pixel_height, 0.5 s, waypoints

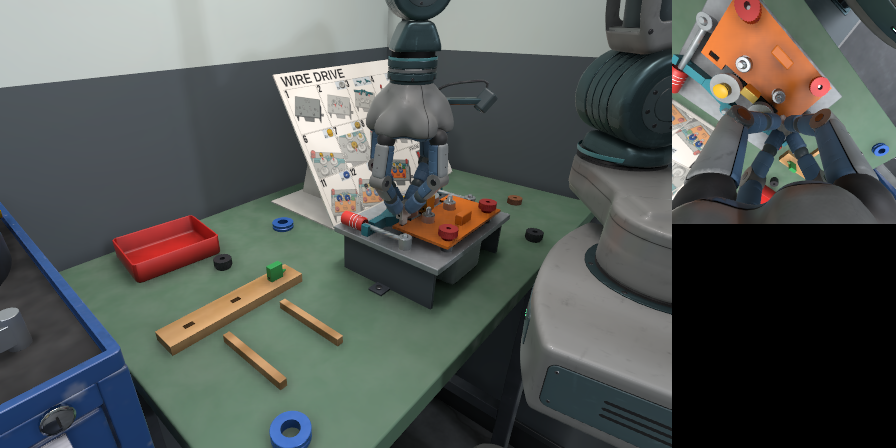R 92 236 538, 0 100 0, -70 0 -71, 17, tips 0 -19 156, 14 0 156, 0 17 156, -11 0 157. Base. Camera 364, -1 45 89, 100 1 0

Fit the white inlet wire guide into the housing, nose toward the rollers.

R402203120500500500485t500507497i488500494m501487494r515500492 B500500500
